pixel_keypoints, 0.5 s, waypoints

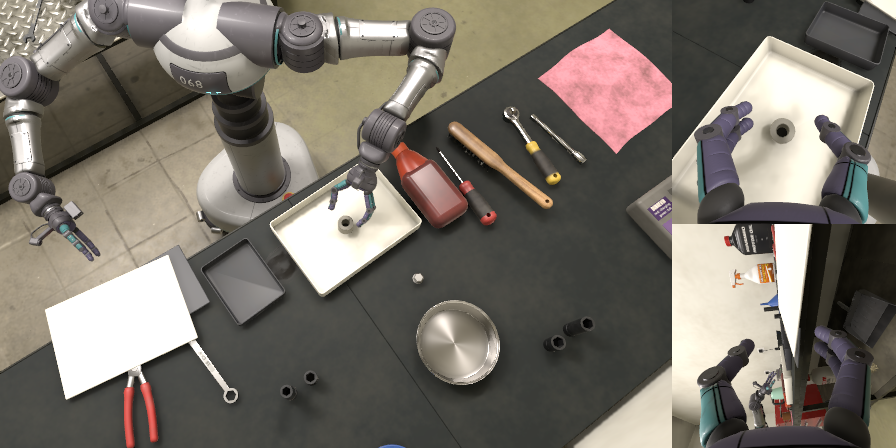R -485 52 977, 70 70 -14, -8 28 96, 50, tips 0 -31 96, 8 30 97, -8 31 97. L 21 -20 953, -37 84 40, -87 -47 18, 51, tips 0 32 96, 8 -31 97, -8 -31 97. Camera 965, 0 -35 -94

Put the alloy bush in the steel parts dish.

R207464486237522485252535486t500500500i500500500m500500500 L535399500t500500500i500500500m500500500
